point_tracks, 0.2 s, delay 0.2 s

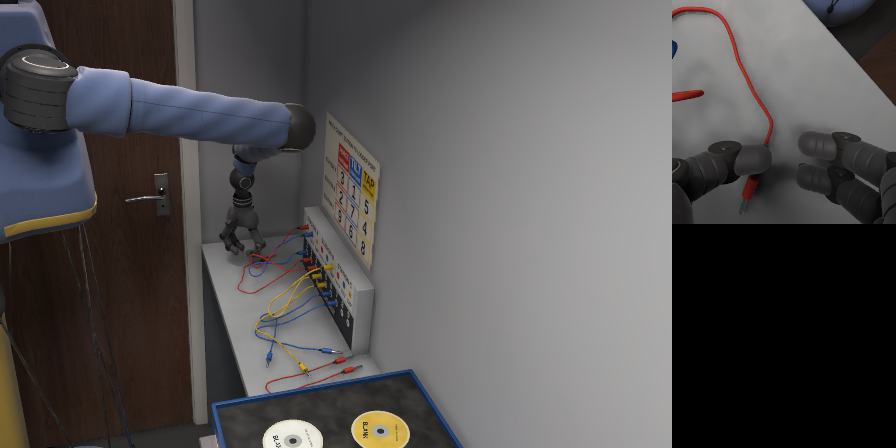R -298 95 2207, -4 89 46, -86 -27 44, 20, tips 0 -22 159, 15 21 160, -15 21 160. Base. Camera 1144, 6 -89 -45
0: (242.1, 219.3, 2.152)
1: (247.9, 254.1, 2.198)
2: (237.9, 250.6, 2.216)
3: (0.000, -0.022, 0.159)
4: (0.015, 0.021, 0.160)
5: (-0.015, 0.021, 0.160)
base: (0.000, 0.000, 0.000)

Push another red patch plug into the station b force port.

0: (259.9, 209.6, 2.170)
1: (265.5, 244.4, 2.215)
2: (257.8, 239.8, 2.241)
4: (0.015, 0.022, 0.160)
